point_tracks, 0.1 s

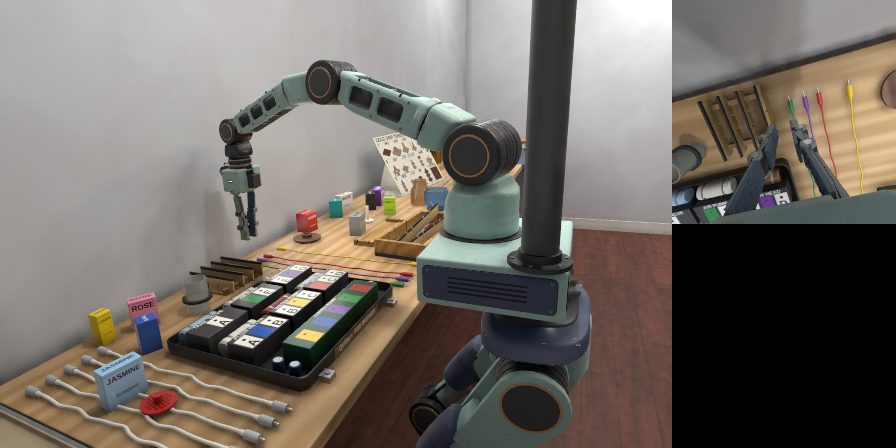R -247 20 1284, 7 96 28, 47 -28 84, 24. Base. Camera 1235, -7 -96 -28
0: (242.6, 188.5, 1.249)
1: (242.9, 232.3, 1.265)
2: (252.7, 227.7, 1.302)
base: (0.000, 0.000, 0.000)

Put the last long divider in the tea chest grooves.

0: (242.7, 188.5, 1.250)
1: (243.0, 232.2, 1.265)
2: (252.8, 227.7, 1.302)
base: (0.001, 0.012, 0.002)
